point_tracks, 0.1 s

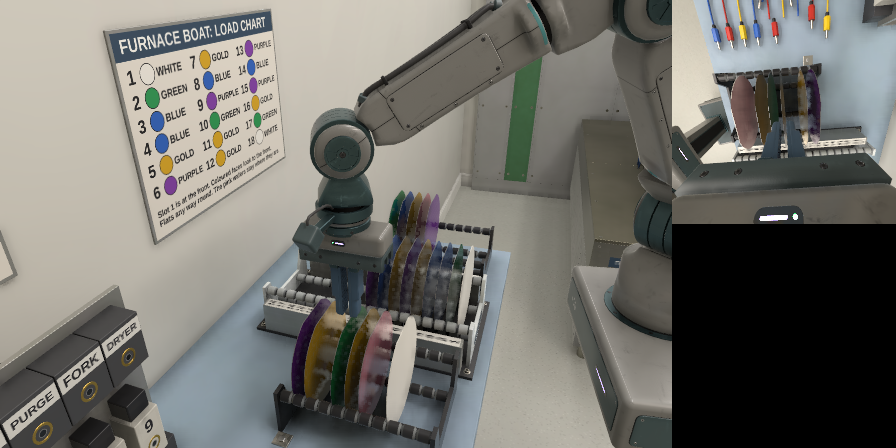R 17 110 663, 5 90 44, -92 -13 37, 8. Base. Camera 572, -5 -90 -44
0: (343.9, 224.5, 0.611)
1: (357.3, 306.5, 0.658)
2: (337.9, 302.5, 0.668)
base: (0.000, 0.000, 0.000)

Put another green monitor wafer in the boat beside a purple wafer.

0: (344.1, 228.1, 0.613)
1: (357.7, 309.6, 0.660)
2: (337.7, 305.5, 0.671)
